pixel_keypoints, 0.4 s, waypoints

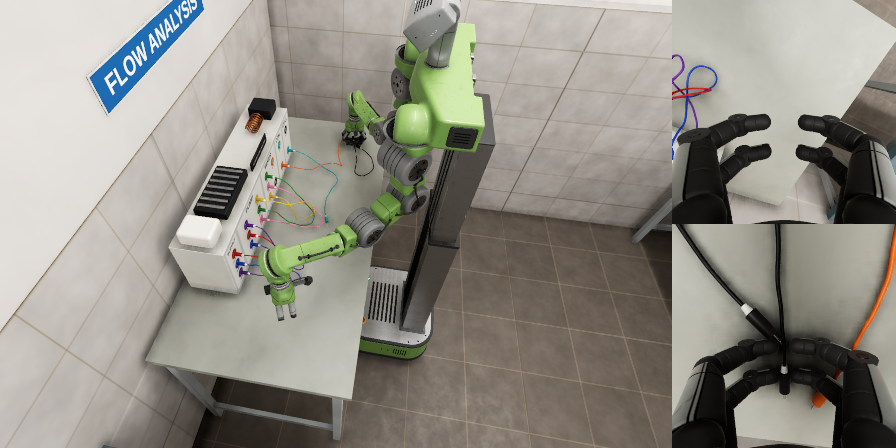R 93 -420 1993, 0 63 78, -100 5 -4, 10, tips 18 -12 131, 18 13 131, -18 14 131, -18 -14 131. L -156 256 1195, 0 62 78, 23 76 -61, 26, tips 18 21 131, 18 -21 130, -18 -21 131, -18 21 131. Base. Camera 1284, 0 -63 -78

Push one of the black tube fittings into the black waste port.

R518350500519378500515378500t500505500i500492500m500500499r500499500 L445592500450629502448613498t500500500i500500500m500500500r500500500 B500500500
